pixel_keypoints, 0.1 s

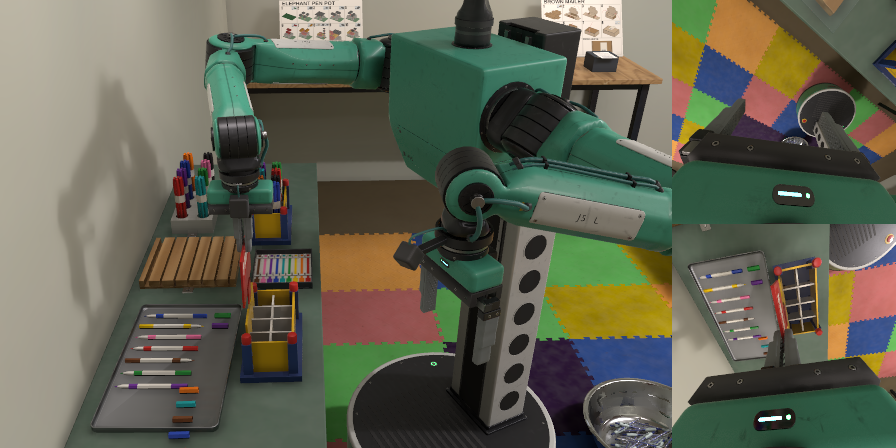R -168 37 1195, -1 88 48, 100 -1 4, 3. L 155 136 859, 0 88 48, -44 -43 79, 110. Base. Camera 850, 0 -88 -48

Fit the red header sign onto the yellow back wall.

R405442501401531501416530501 L624535500 B500500500
